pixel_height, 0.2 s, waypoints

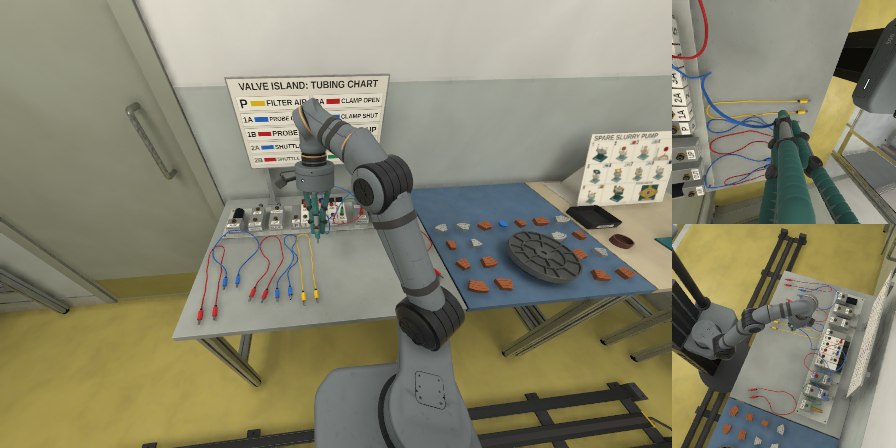R -54 473 462, 0 97 -25, 85 -13 -50, 14. Base. Head -5 44. Camera 634, 0 69 72, 100 0 0

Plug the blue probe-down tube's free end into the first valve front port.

R314222168519497500486
